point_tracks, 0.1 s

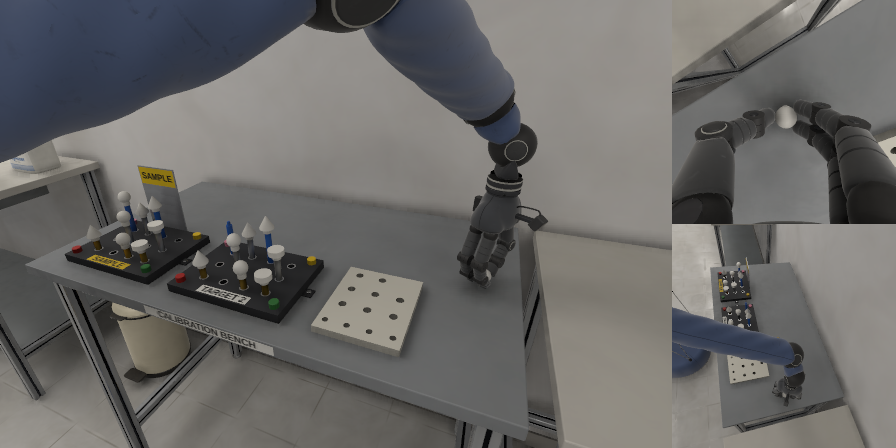R 309 98 742, 1 89 45, -81 27 -51, 23, tips 0 -23 177, 15 22 178, -15 23 178. Base. Camera 462, -2 -89 -45
0: (495.4, 218.5, 0.688)
1: (490.5, 267.0, 0.753)
2: (478.1, 274.1, 0.731)
3: (0.000, -0.023, 0.177)
4: (0.015, 0.022, 0.178)
5: (-0.015, 0.023, 0.178)
base: (0.000, 0.000, 0.000)

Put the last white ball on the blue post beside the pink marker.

0: (495.5, 218.5, 0.687)
1: (488.2, 268.4, 0.749)
2: (480.8, 272.7, 0.736)
3: (0.000, -0.021, 0.177)
4: (0.015, 0.018, 0.178)
5: (-0.015, 0.019, 0.178)
